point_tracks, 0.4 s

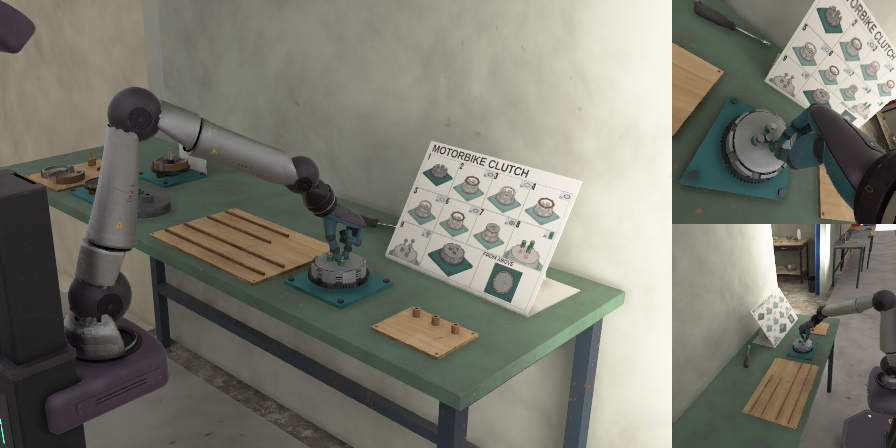R 13 66 1816, 0 93 36, 82 -21 53, 0, tips 14 36 125, 16 56 125, 7 44 66, -10 41 58, -21 39 53. Base. Camera 787, 0 -93 -36
0: (341.2, 201.4, 1.772)
1: (337.4, 254.0, 1.811)
2: (344.9, 252.0, 1.821)
3: (0.014, 0.036, 0.125)
4: (0.016, 0.056, 0.125)
5: (0.007, 0.044, 0.066)
6: (-0.010, 0.041, 0.058)
7: (-0.021, 0.039, 0.053)
base: (0.000, 0.000, 0.000)

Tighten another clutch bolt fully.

0: (340.5, 208.4, 1.778)
1: (336.3, 260.7, 1.816)
2: (344.2, 258.9, 1.826)
3: (0.017, 0.053, 0.119)
4: (0.019, 0.043, 0.120)
5: (0.007, 0.045, 0.062)
6: (-0.010, 0.042, 0.056)
7: (-0.021, 0.040, 0.052)
